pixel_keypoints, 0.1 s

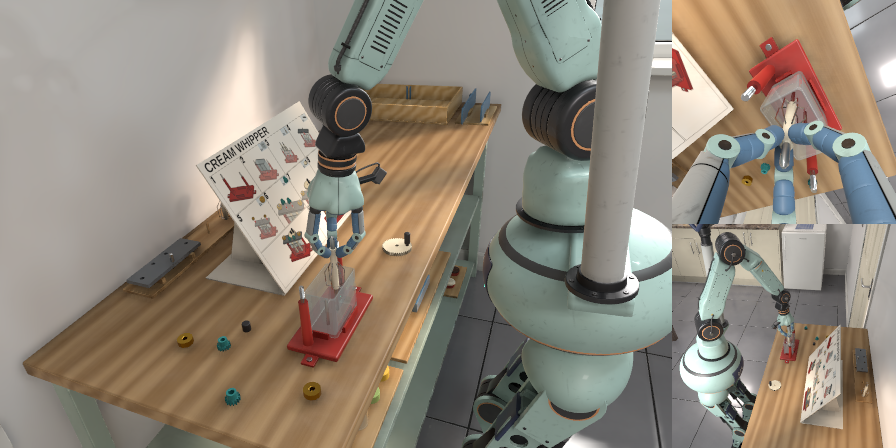R -5 40 858, -4 84 54, 11 54 -84, 7, tips 0 -8 146, 11 7 146, -11 6 146. Base. Camera 1421, -7 -87 -49

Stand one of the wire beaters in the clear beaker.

R500455510496540506497550512t500508496i490494494m512493493
